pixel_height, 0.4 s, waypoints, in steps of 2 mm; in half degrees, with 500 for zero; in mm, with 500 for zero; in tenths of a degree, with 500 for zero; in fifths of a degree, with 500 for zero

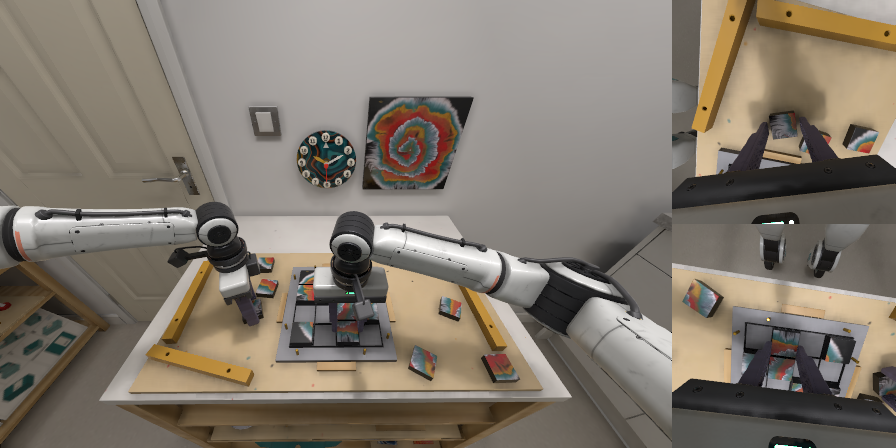R 25 482 255, 0 100 0, -100 0 0, 45. L -205 494 304, 0 100 0, -37 0 93, 58. Base. Head 0 38. Camera 1369, 0 61 79, 100 0 0

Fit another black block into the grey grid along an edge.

R346323443500500500510 L250307437500500500481 B500500500 E499500
